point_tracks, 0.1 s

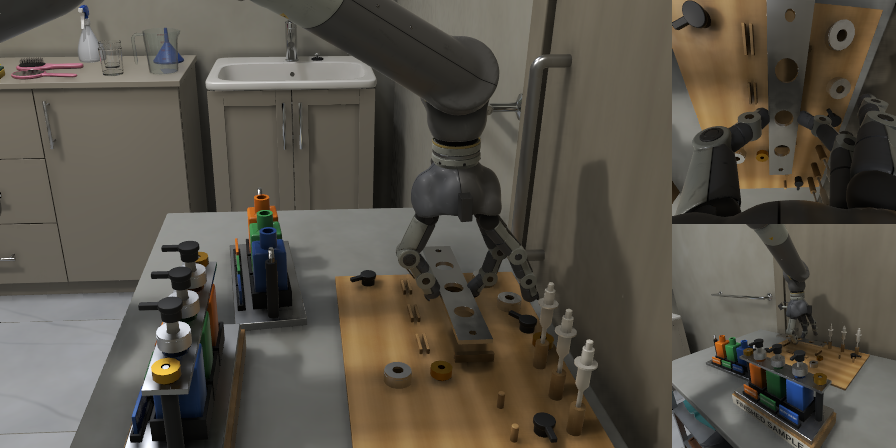R 160 80 943, 6 91 42, 100 -8 3, 35, tips 0 -30 175, 30 102 173, 0 28 178, -30 95 176. Camera 537, 0 -91 -42
0: (454.3, 200.5, 0.893)
1: (432.8, 283.3, 0.942)
2: (473.0, 280.1, 0.944)
3: (0.000, -0.030, 0.175)
4: (0.030, 0.102, 0.173)
5: (0.000, 0.028, 0.178)
6: (-0.030, 0.095, 0.176)

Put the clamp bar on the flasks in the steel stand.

0: (419.7, 160.2, 0.891)
1: (405.3, 244.9, 0.941)
2: (434.9, 242.3, 0.943)
3: (0.000, -0.003, 0.165)
4: (0.030, 0.102, 0.174)
5: (0.000, -0.012, 0.160)
